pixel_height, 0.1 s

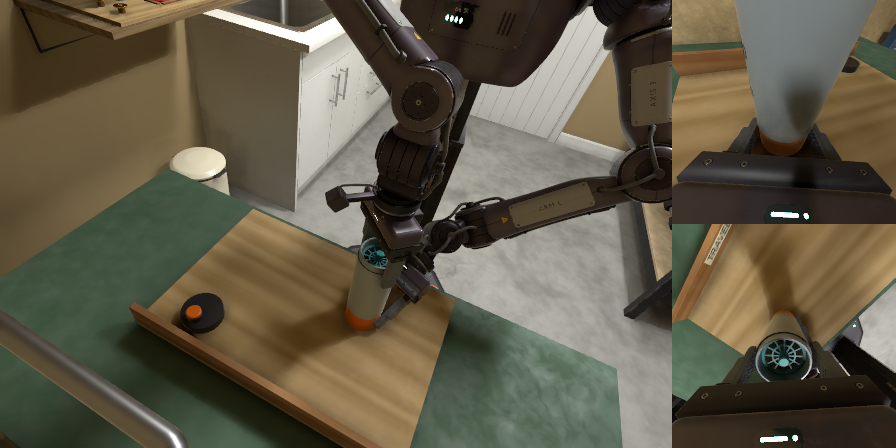R 118 461 387, 0 100 0, -31 0 95, 77. L 124 609 391, -69 47 -55, -62 0 79, 67. Base. Camera 644, 7 70 71, 99 -10 0

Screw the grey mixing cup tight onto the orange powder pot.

R377260184500500500466 L366307034500500500490 B500500500
